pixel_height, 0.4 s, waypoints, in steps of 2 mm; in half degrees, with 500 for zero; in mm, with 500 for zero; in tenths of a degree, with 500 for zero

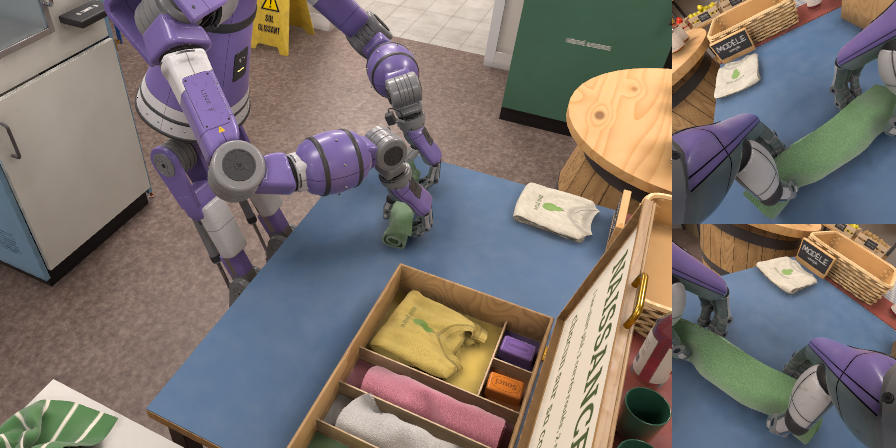R 148 867 992, -25 95 20, 94 29 -17, 49, tips 15 15 124, 21 78 125, 4 78 125, -13 79 122. L 182 870 1127, -31 95 -5, -90 -28 33, 27, tips 16 -27 124, 21 -69 125, 4 -69 125, -12 -65 122. Base. Camera 1699, 0 66 75, 100 0 0

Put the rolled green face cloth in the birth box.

R404218417503500515501t500500500i500500500m500500500 L413182415505500513523t500512501i500490500m500490500r500485500 B500500500
